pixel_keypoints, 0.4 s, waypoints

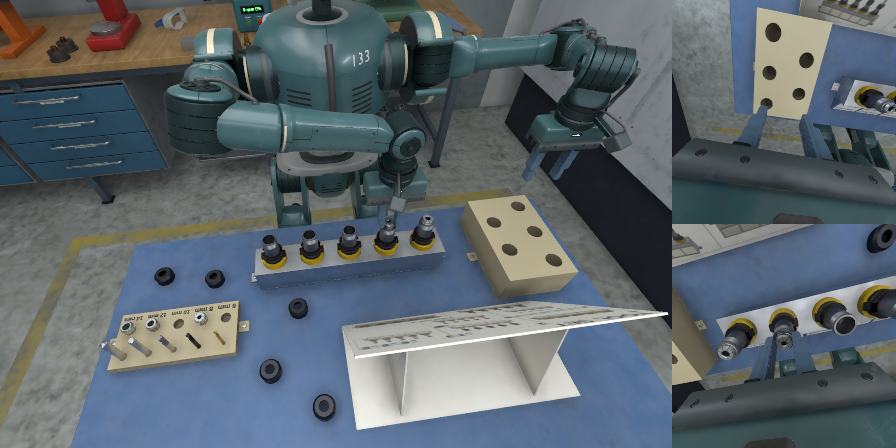R 112 -8 694, 2 65 76, -99 11 -6, 23. L 411 -102 661, 3 64 77, -100 6 -1, 46. Base. Camera 690, -3 -64 -77

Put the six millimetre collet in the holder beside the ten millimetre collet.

R558431506559493504544496505 L735344500 B500500500
